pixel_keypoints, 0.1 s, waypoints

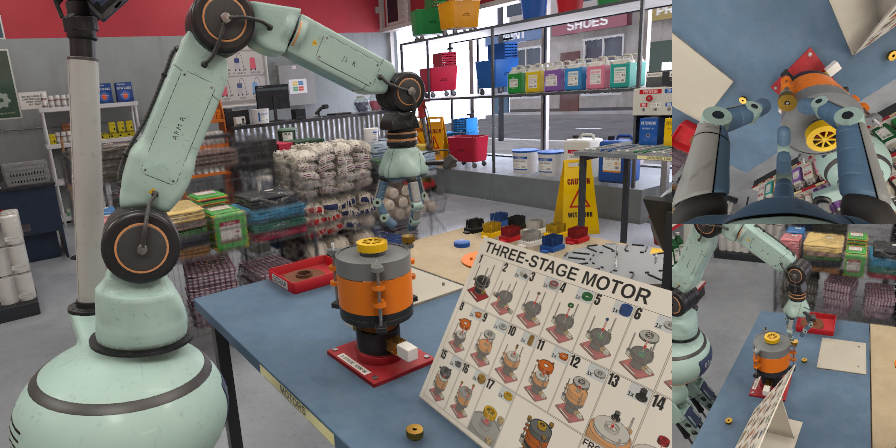R 139 -5 1066, 8 97 24, -68 23 -70, 36, tips 0 -26 147, 23 13 146, -23 13 147. Base. Camera 1327, -8 -97 -24

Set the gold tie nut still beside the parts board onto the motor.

R552397541558478547553488532t500500500i500500500m499500500 B499500500
